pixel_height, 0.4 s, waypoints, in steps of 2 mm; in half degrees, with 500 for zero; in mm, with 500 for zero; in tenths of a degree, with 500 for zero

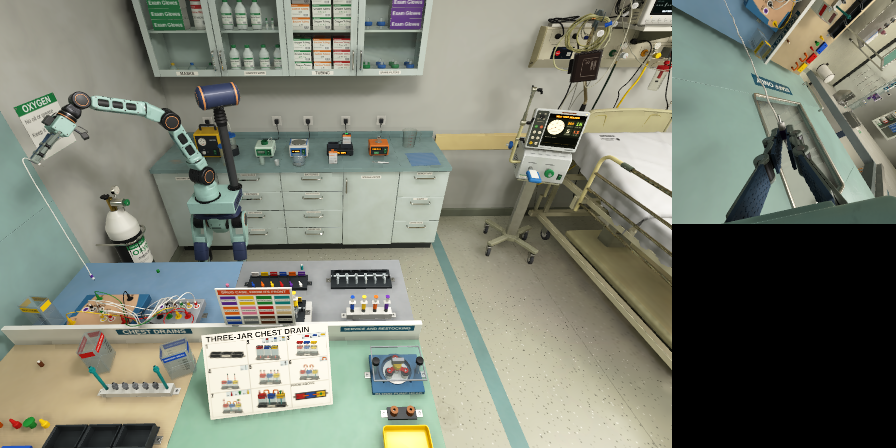R -1148 535 1166, -38 55 -74, 81 -18 -55, 9. Base. Camera 2056, 0 59 81, 100 0 0

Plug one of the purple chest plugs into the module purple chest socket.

R054170733508508492491 B500500500
